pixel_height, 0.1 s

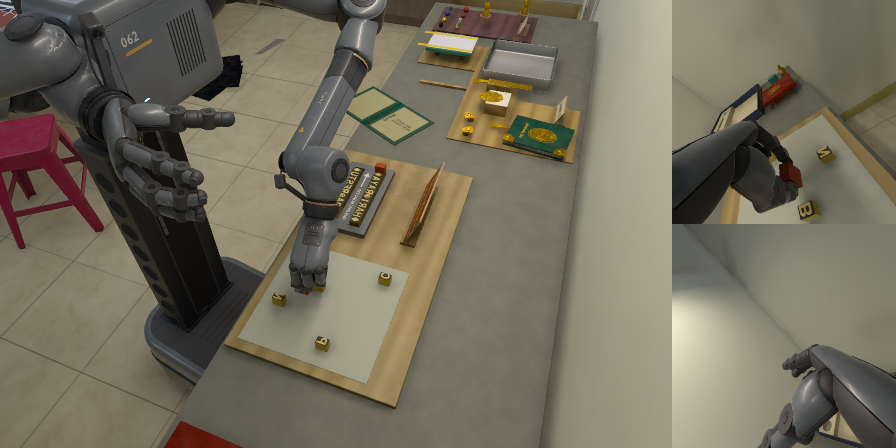R -149 327 420, 99 12 -11, -11 -4 -99, 96, tips 17 -13 122, 29 106 123, 6 107 125, -18 107 121. L -88 769 580, 0 100 0, 24 0 97, 9, tips 17 -28 124, 25 -63 125, 6 -44 70, -13 -40 62. Camera 849, -3 73 69, 100 5 0

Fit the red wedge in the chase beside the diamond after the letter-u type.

R208149522 L312253116500515500491t501495499i500505499m500500498r500499498
